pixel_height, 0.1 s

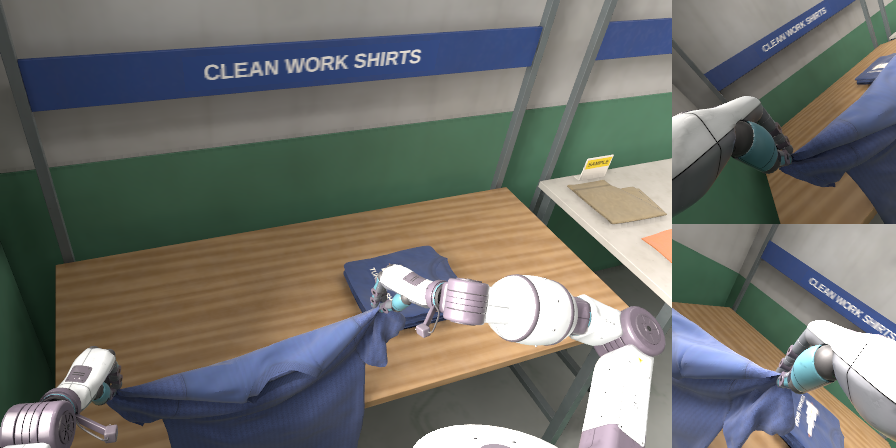R 179 944 901, -24 93 29, -59 -38 71, 0, tips 20 52 154, 29 68 156, 6 63 154. L -372 974 670, 1 92 39, 1 39 -92, 0, tips 21 -49 154, 30 -63 155, 6 -63 155. Base. Camera 1262, 5 62 78, 100 -8 0

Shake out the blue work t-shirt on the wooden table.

R374304287499501499500t505532486i499475489m501491495 L111383260497498500500t504468486i498521490m501511494 B500500500
